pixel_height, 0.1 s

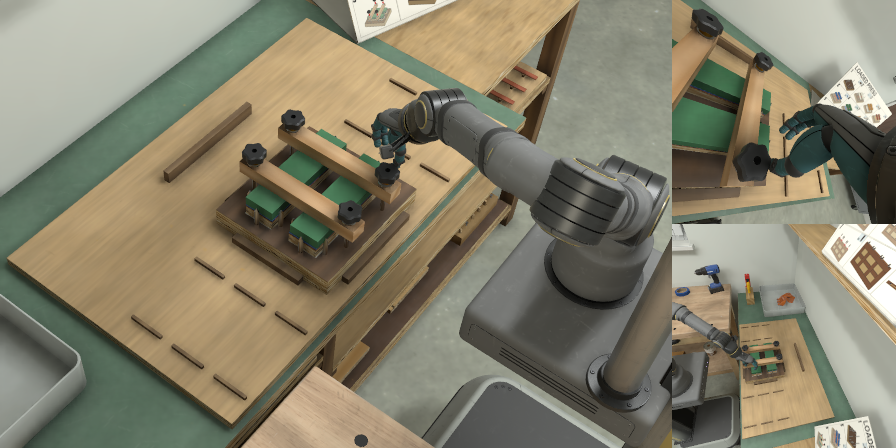R 156 1179 1106, 0 100 0, -40 0 92, 40, tips 9 18 104, 18 71 105, 3 71 105. Base. Camera 1326, 5 78 63, 100 -6 0

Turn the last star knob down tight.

R383165146500491500512t500487500i501501500m500500500 B500500500
